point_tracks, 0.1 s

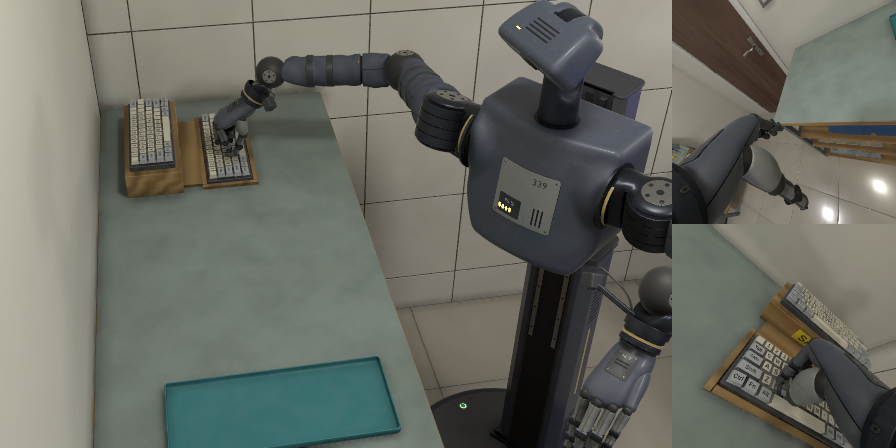R -250 -175 2281, 0 80 60, -98 11 -15, 0, tips 14 38 124, 17 50 125, 6 43 73, -9 40 64, -21 39 58. L 375 289 1378, -1 80 61, 68 -44 59, 96, tips 15 12 123, 21 -106 124, 4 -106 125, -13 -107 122, -28 -104 102. Base. Camera 1284, 1 -80 -61
0: (227.9, 107.0, 2.209)
1: (235.3, 150.0, 2.283)
2: (227.0, 150.9, 2.279)
3: (0.014, 0.038, 0.124)
4: (0.017, 0.050, 0.125)
5: (0.006, 0.043, 0.073)
6: (-0.009, 0.040, 0.064)
7: (-0.021, 0.039, 0.058)
10: (607.5, 363.6, 1.305)
11: (612.7, 399.7, 1.412)
12: (571.5, 445.0, 1.344)
13: (0.015, 0.012, 0.123)
14: (0.021, -0.106, 0.124)
15: (0.004, -0.106, 0.125)
16: (-0.013, -0.107, 0.122)
17: (-0.028, -0.104, 0.102)
base: (0.000, 0.000, 0.000)

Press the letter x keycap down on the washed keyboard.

0: (228.0, 104.6, 2.206)
1: (235.3, 147.8, 2.279)
2: (227.0, 148.7, 2.276)
3: (0.015, 0.041, 0.124)
4: (0.017, 0.049, 0.125)
5: (0.006, 0.043, 0.072)
6: (-0.010, 0.040, 0.064)
7: (-0.021, 0.039, 0.059)
10: (607.3, 363.0, 1.305)
11: (612.5, 399.2, 1.412)
12: (571.4, 444.4, 1.343)
